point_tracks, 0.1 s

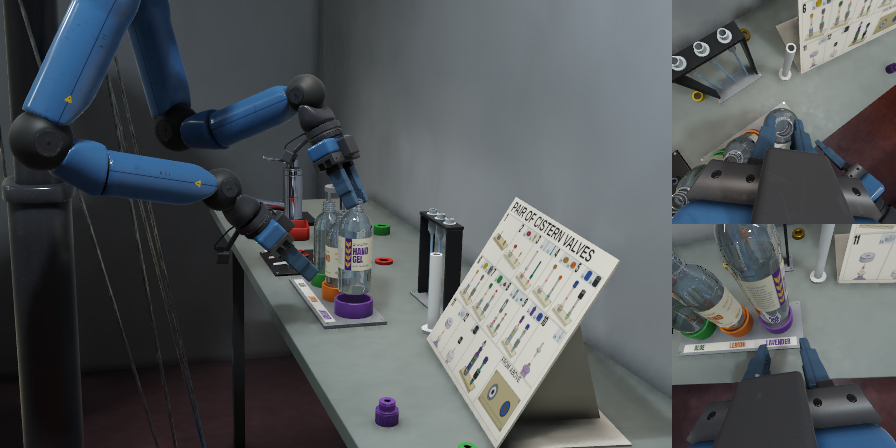R -58 83 1646, 65 64 40, 35 21 -91, 44. L 36 -45 1668, 42 91 -5, -50 19 -85, 24. Base. Camera 1383, 2 -97 -23
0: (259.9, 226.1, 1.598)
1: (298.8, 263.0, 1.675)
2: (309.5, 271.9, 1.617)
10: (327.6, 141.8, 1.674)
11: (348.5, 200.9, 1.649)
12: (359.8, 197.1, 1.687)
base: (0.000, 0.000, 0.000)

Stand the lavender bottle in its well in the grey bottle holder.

0: (259.9, 226.1, 1.598)
1: (298.7, 263.0, 1.675)
2: (309.5, 271.9, 1.617)
10: (327.7, 141.4, 1.674)
11: (349.6, 200.2, 1.652)
12: (359.0, 197.0, 1.683)
